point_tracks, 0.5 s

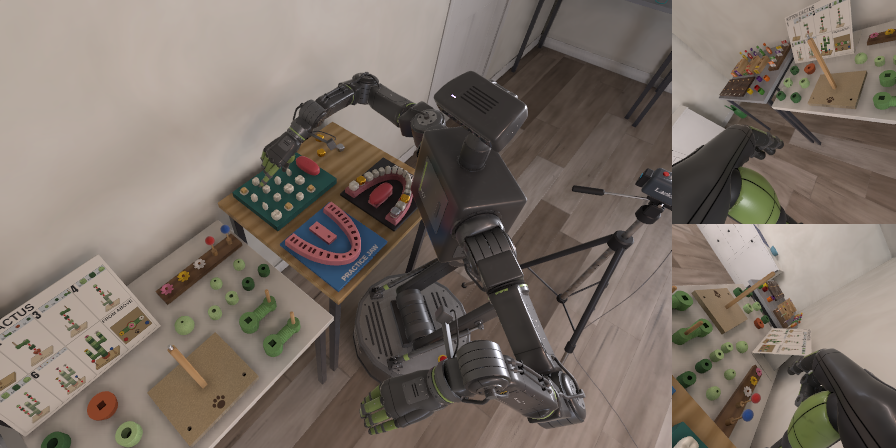R -192 -147 1217, -43 59 68, -48 49 -73, 72, tips 15 -12 123, 15 105 124, 6 44 75, -10 40 66, -21 39 60. L 113 335 747, -1 60 80, 98 -14 12, 96, tips 15 12 123, 21 -106 124, 4 -106 125, -13 -107 122, -28 -104 102. Base. Camera 1124, 1 -61 -80
0: (286.1, 147.1, 1.135)
1: (281.2, 169.4, 1.250)
2: (263.3, 181.3, 1.184)
3: (0.015, -0.012, 0.123)
4: (0.015, 0.105, 0.124)
5: (0.006, 0.044, 0.075)
6: (-0.010, 0.040, 0.066)
7: (-0.021, 0.039, 0.060)
10: (404.3, 382.6, 0.652)
11: (424.3, 394.9, 0.754)
12: (364.9, 406.5, 0.741)
13: (0.015, 0.012, 0.123)
14: (0.021, -0.106, 0.124)
15: (0.004, -0.106, 0.125)
16: (-0.013, -0.107, 0.122)
17: (-0.028, -0.104, 0.102)
base: (0.000, 0.000, 0.000)

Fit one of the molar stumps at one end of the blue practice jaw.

0: (293.1, 148.0, 1.183)
1: (304.1, 169.0, 1.300)
2: (284.1, 183.8, 1.255)
4: (0.015, 0.106, 0.124)
5: (0.006, 0.043, 0.075)
10: (404.3, 382.6, 0.652)
11: (424.2, 395.0, 0.754)
12: (364.8, 406.5, 0.741)
